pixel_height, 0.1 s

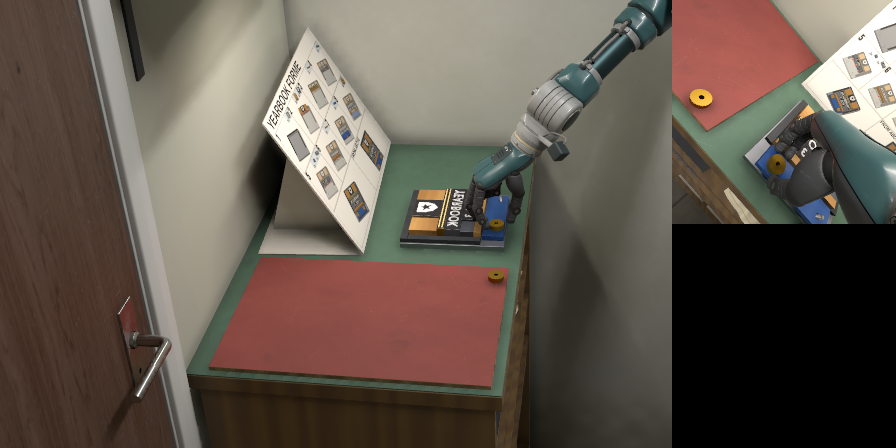R 190 1049 1677, 1 100 2, -100 1 -8, 29, tips 15 24 125, 24 69 126, 6 68 125, -10 40 62, -21 40 57. Base. Camera 1096, -5 52 85, 100 9 0

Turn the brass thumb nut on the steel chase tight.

R496217047499476500499t500500500i500500500m500500500r500500502l500500502 B500500500
